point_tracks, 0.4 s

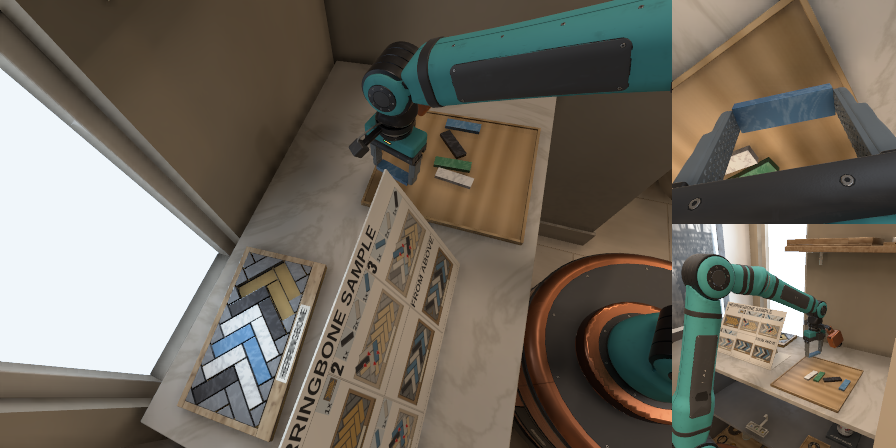R 126 -119 702, 15 46 87, -75 -52 40, 80. Base. Camera 649, -14 -46 -88
0: (394.2, 127.2, 0.597)
1: (413.5, 178.3, 0.681)
2: (375.0, 157.0, 0.722)
base: (0.000, 0.000, 0.000)

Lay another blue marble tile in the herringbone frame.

0: (341.6, 158.9, 0.581)
1: (363.4, 208.4, 0.666)
2: (334.5, 183.1, 0.705)
